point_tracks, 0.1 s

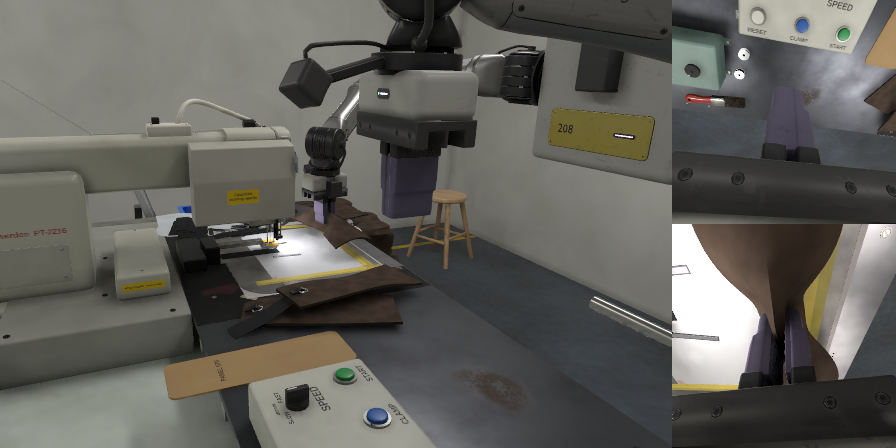R -28 -17 1183, -2 96 29, 82 -15 56, 7. L 59 -19 416, -2 96 29, -40 -27 87, 0. Camera 390, 2 -96 -29
0: (324.2, 165.6, 1.148)
1: (318.6, 216.5, 1.175)
2: (328.0, 214.9, 1.190)
10: (415.8, 47.5, 0.381)
11: (399.8, 197.3, 0.425)
12: (412.5, 202.9, 0.407)

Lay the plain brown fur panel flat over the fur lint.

0: (328.6, 150.9, 1.112)
1: (323.0, 203.8, 1.140)
2: (332.1, 202.3, 1.155)
10: (415.2, 47.5, 0.381)
11: (399.2, 197.4, 0.425)
12: (411.9, 203.0, 0.407)
